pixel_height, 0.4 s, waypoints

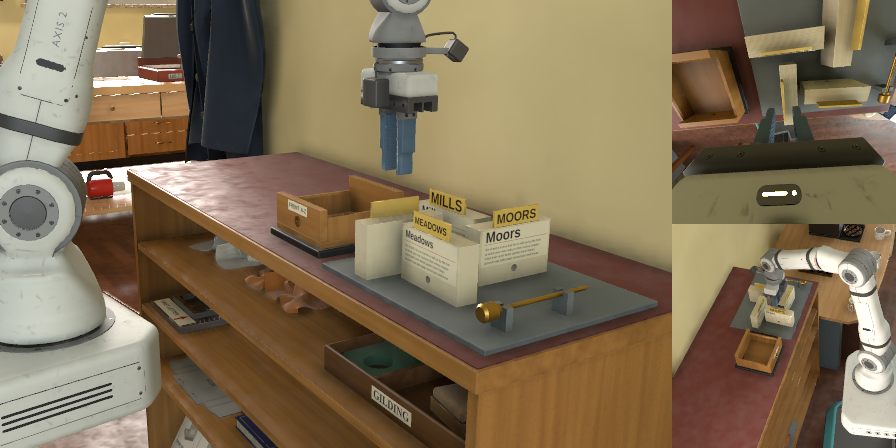R 82 200 1028, 1 100 1, 50 0 -87, 24. Base. Camera 354, 0 27 96, 100 0 0

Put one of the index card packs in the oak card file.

R394201100500501500497
